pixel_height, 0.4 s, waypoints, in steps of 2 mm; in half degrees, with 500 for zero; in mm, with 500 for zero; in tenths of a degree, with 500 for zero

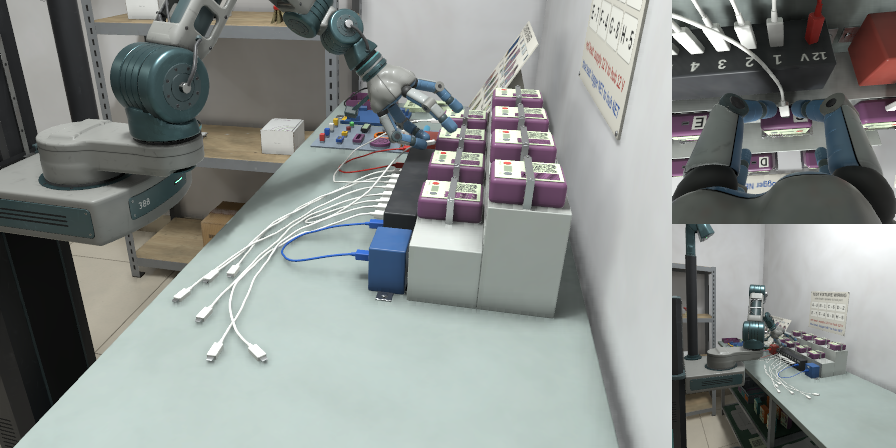R 183 349 1138, 67 73 -15, 69 -53 50, 90, tips 0 -26 157, 27 0 157, 0 83 157, -88 0 157. Base. Camera 1276, 0 44 90, 100 1 0

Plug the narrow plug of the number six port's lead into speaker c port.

R426108487507494551501t500499500i500500500m500500500r500500500
